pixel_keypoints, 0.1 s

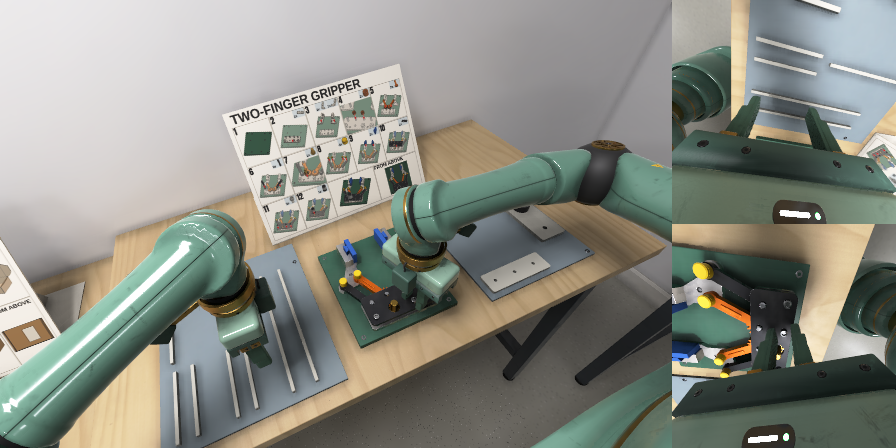R 138 129 565, 11 68 72, 66 49 -56, 20. L -119 171 487, 10 69 72, -38 -64 67, 64. Base. Camera 556, -10 -69 -72

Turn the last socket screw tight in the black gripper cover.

R582545502568597501586618501 L395604500 B500500500
